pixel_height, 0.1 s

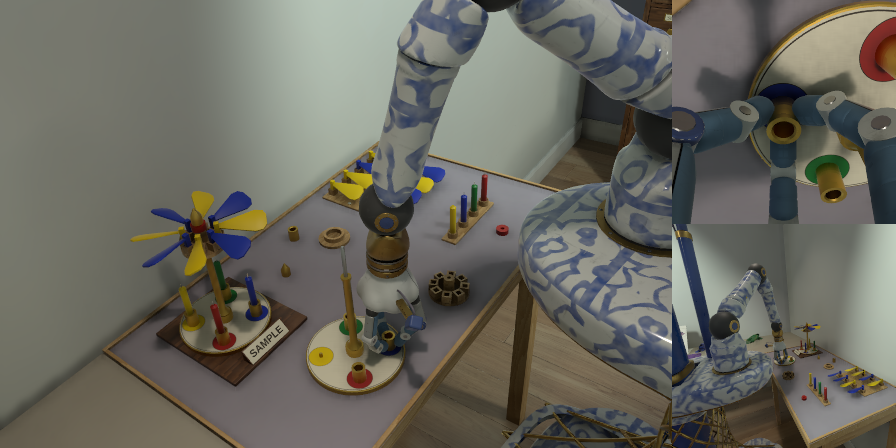R 8 732 686, -4 100 0, -98 -4 17, 15, tips 0 -16 145, 13 7 145, -13 7 145. Base. Camera 761, -6 59 81, 99 10 0

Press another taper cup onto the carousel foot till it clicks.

R387336031500500500499t500499500i501500500m499501500 B500500500
